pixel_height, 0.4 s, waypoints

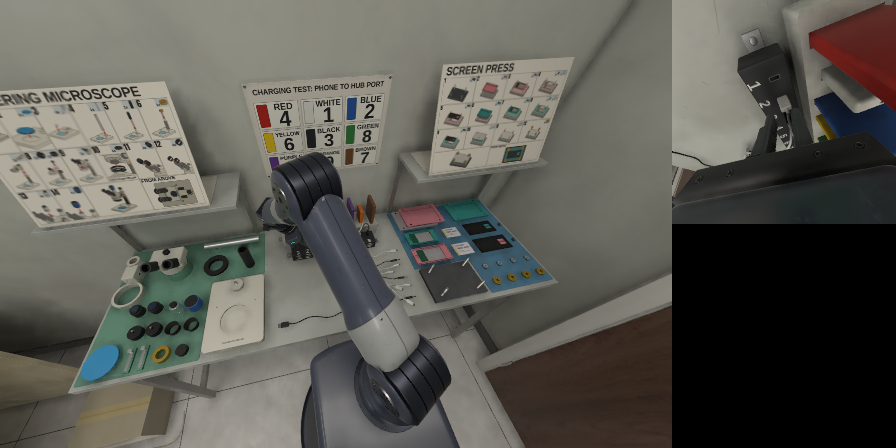R -112 678 525, 37 91 21, -21 -14 97, 22. Base. Head -12 48. Camera 762, 0 74 67, 100 0 0

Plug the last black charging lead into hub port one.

R297243100493499526500 B500499501 E500500
